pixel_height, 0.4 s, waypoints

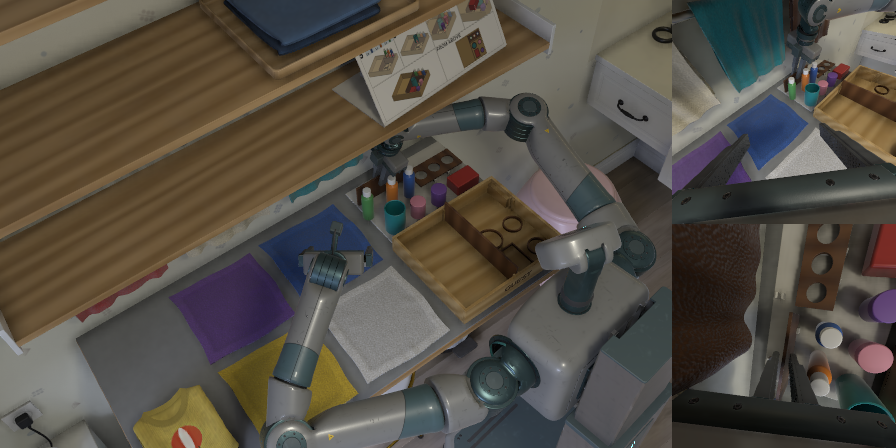R -2 1517 1389, -16 96 23, 54 28 -79, 18. L -106 1359 1013, 4 70 72, 100 0 -6, 128. Base. Camera 1588, -7 78 63, 100 8 0

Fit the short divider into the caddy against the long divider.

R379177067501500500500 L339251230
